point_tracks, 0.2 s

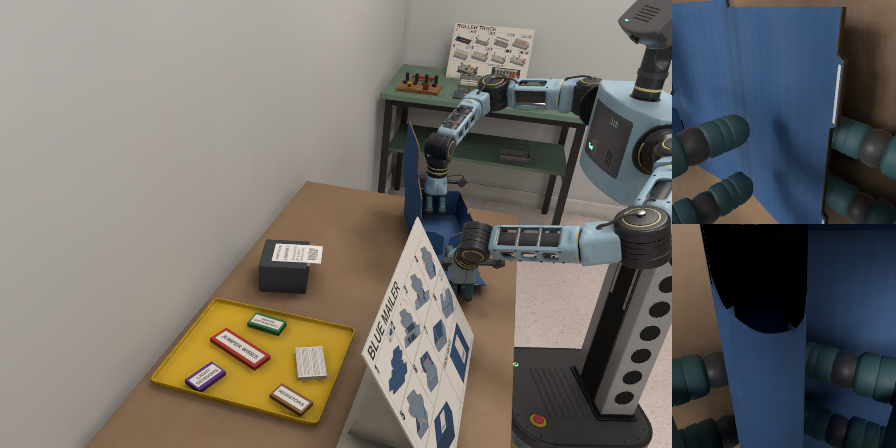R 285 -26 1693, -4 87 49, 0 49 -87, 6, tips 19 -12 108, 19 10 107, -19 10 107, -19 -12 107. L 286 137 1374, -3 45 89, -3 89 -45, 33, tips 19 25 109, 19 -25 109, -19 -25 109, -19 25 109. Base. Camera 795, 4 -87 -49
0: (435.0, 177.8, 1.634)
1: (429.3, 212.2, 1.704)
2: (430.5, 216.3, 1.681)
3: (0.019, -0.012, 0.108)
4: (0.019, 0.010, 0.107)
5: (-0.019, 0.010, 0.107)
6: (-0.019, -0.012, 0.107)
10: (464.1, 260.0, 1.267)
11: (453.4, 289.7, 1.362)
12: (451.9, 269.3, 1.386)
13: (0.019, 0.025, 0.109)
14: (0.019, -0.025, 0.109)
15: (-0.019, -0.025, 0.109)
16: (-0.019, 0.025, 0.109)
base: (0.000, 0.000, 0.000)

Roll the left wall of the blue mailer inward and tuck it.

0: (434.7, 181.4, 1.637)
1: (429.3, 215.8, 1.707)
2: (430.4, 219.5, 1.686)
3: (0.019, -0.011, 0.107)
4: (0.019, 0.010, 0.106)
5: (-0.019, 0.009, 0.106)
6: (-0.019, -0.010, 0.106)
10: (463.2, 253.0, 1.274)
11: (452.0, 277.6, 1.378)
12: (451.1, 256.6, 1.396)
13: (0.019, 0.024, 0.109)
14: (0.019, -0.024, 0.109)
15: (-0.019, -0.024, 0.109)
